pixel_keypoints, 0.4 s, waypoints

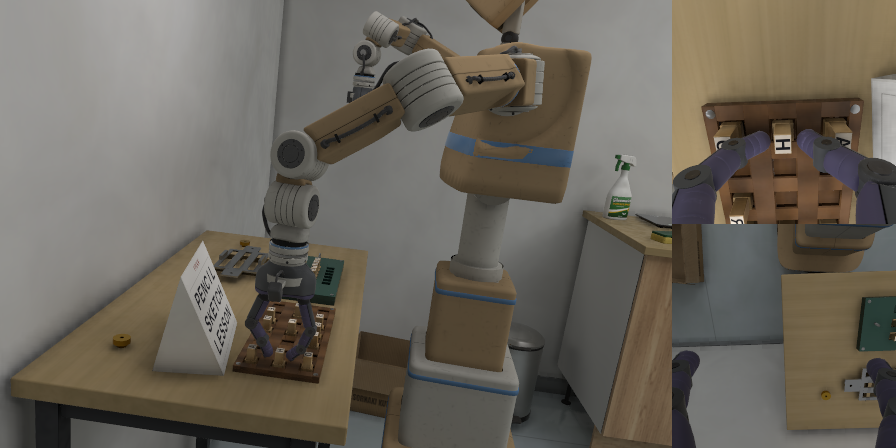R 58 -228 1573, -11 97 23, -16 21 -96, 126, tips 0 -74 146, 0 74 147. L -89 198 895, -10 97 23, -99 -12 6, 20, tips 0 18 146, 0 -18 147. Base. Camera 443, 11 -97 -23

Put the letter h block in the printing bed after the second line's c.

R525311500523373500516379500 L450578500437684499450687500t500491500i500509500 B500500500
